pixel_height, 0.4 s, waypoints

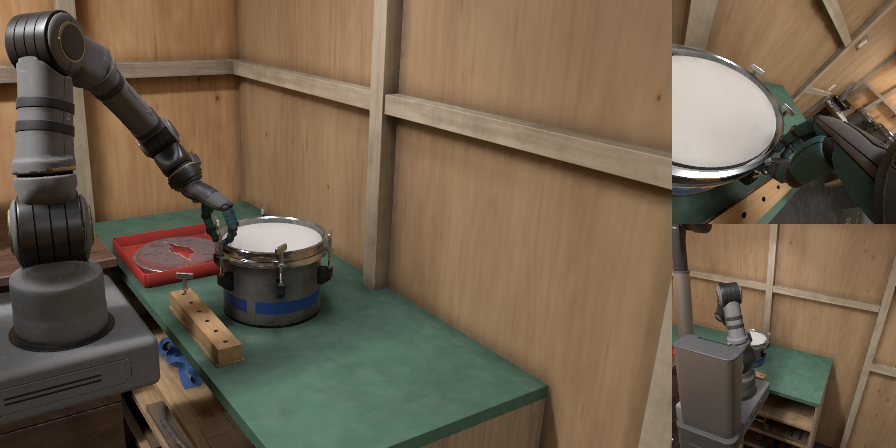R -207 439 1210, 9 99 5, 87 -5 -50, 14, tips 13 27 104, 20 55 105, 5 54 105. Base. Camera 618, 1 32 95, 100 -2 0

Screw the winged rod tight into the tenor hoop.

R221237179500540500486t501511497i499494499m499492497
